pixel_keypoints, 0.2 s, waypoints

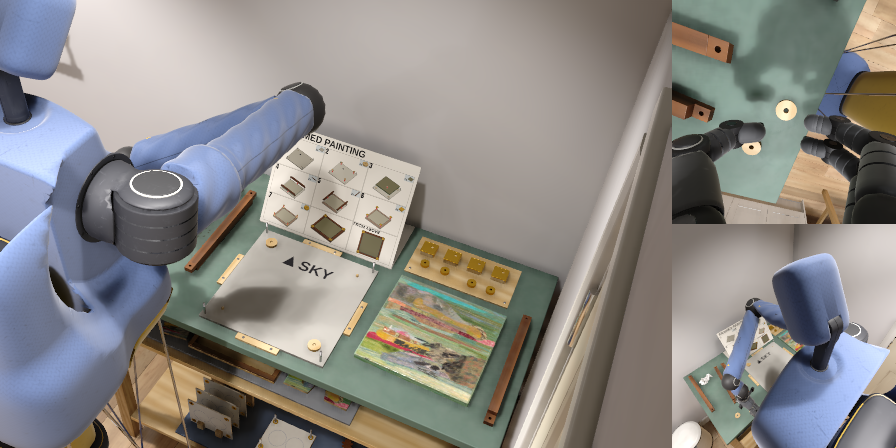R -500 140 2000, -5 72 70, -18 68 -71, 43, tips 0 -33 159, 15 32 160, -15 32 160. Base. Camera 1571, 5 -72 -70

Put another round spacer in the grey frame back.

R310547511321579512312607509t500500500i500500500m500499499 B500500500
